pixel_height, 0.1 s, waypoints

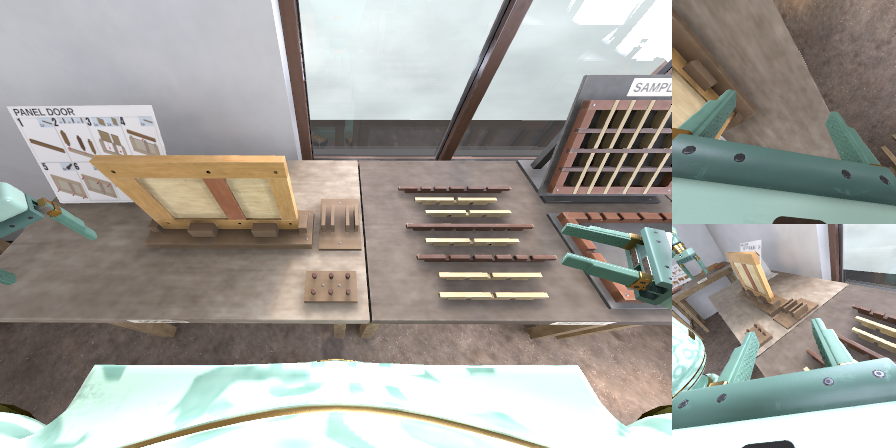R 389 323 184, -82 24 52, 56 9 83, 64. L -496 349 181, 0 100 1, -71 1 -71, 108. Base. Head 0 55. Camera 612, 0 82 57, 100 0 0

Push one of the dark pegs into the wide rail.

R568244283492511512500 L047253263 B500500500 E501499
